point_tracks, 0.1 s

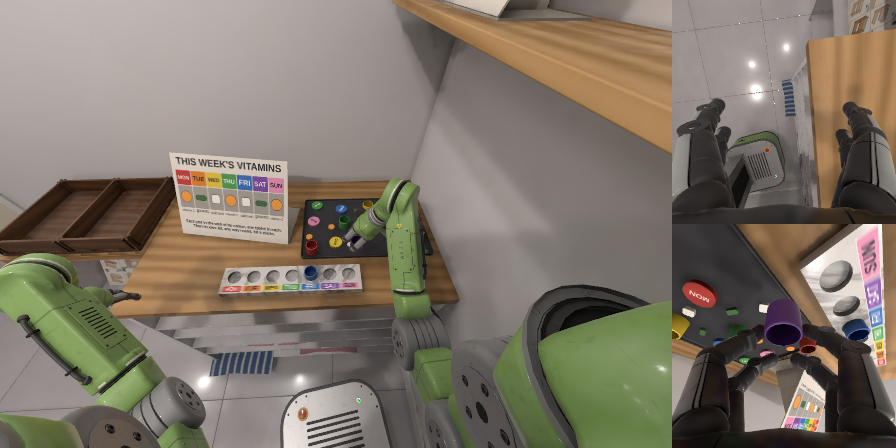R 55 42 720, -36 40 84, -54 64 -54, 36, tips 18 -26 147, 18 26 147, -18 15 143, -18 -15 143. L -560 247 550, -28 61 75, 10 -75 65, 126, tips 18 74 147, 18 -74 147, -18 -74 147, -18 74 147. Base. Camera 692, 0 -65 -76
0: (370.5, 220.7, 0.619)
1: (356.3, 230.3, 0.735)
2: (347.5, 242.1, 0.705)
3: (0.018, -0.026, 0.147)
4: (0.018, 0.026, 0.147)
5: (-0.018, 0.015, 0.143)
6: (-0.018, -0.015, 0.143)
10: (78.8, 307.8, 0.461)
11: (127.7, 294.9, 0.597)
12: (82.2, 357.6, 0.503)
13: (0.018, 0.074, 0.147)
14: (0.018, -0.074, 0.147)
15: (-0.018, -0.074, 0.147)
16: (-0.018, 0.074, 0.147)
base: (0.000, 0.000, 0.000)

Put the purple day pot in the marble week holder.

0: (358.8, 228.2, 0.604)
1: (341.9, 240.4, 0.711)
2: (337.3, 250.6, 0.685)
3: (0.018, -0.018, 0.144)
4: (0.018, 0.016, 0.145)
5: (-0.018, 0.017, 0.145)
6: (-0.018, -0.017, 0.144)
10: (78.7, 307.9, 0.460)
11: (127.7, 294.9, 0.597)
12: (82.2, 357.6, 0.503)
